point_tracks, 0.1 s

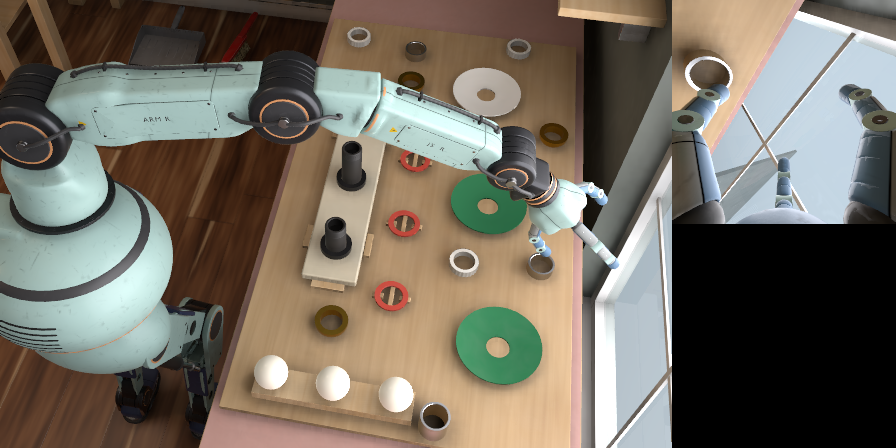R 423 21 1300, 64 48 60, 77 -34 -55, 132, tips 0 -74 147, 64 37 147, -64 37 147. Base. Camera 1187, -1 -59 -81
0: (550.9, 200.7, 1.227)
1: (543.0, 249.6, 1.341)
2: (627.6, 220.3, 1.258)
3: (0.000, -0.074, 0.147)
4: (0.064, 0.037, 0.147)
5: (-0.064, 0.037, 0.147)
base: (0.000, 0.000, 0.000)

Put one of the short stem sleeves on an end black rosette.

0: (550.0, 202.9, 1.232)
1: (542.3, 251.6, 1.346)
2: (626.5, 222.4, 1.263)
